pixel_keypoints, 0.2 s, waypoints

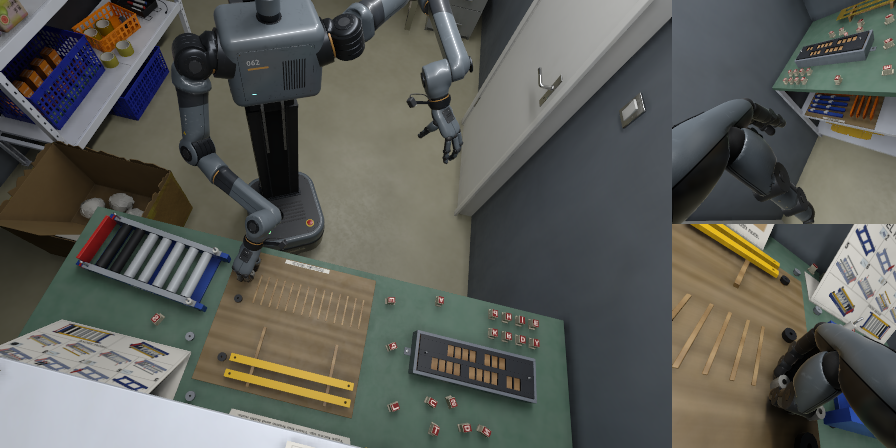R -288 168 1169, -8 43 90, -53 75 -40, 13, tips 17 30 124, 25 59 125, 6 58 124, -13 40 66. L 318 -249 1099, -9 43 90, -67 -69 26, 96, tips 17 13 122, 29 -106 123, 6 -107 125, -18 -107 121. Base. Camera 1178, 9 -43 -90

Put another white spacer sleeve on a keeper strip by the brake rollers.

R410554499417568497414575501t501510498i500499499m500499499r500500497 L612344500 B500500500
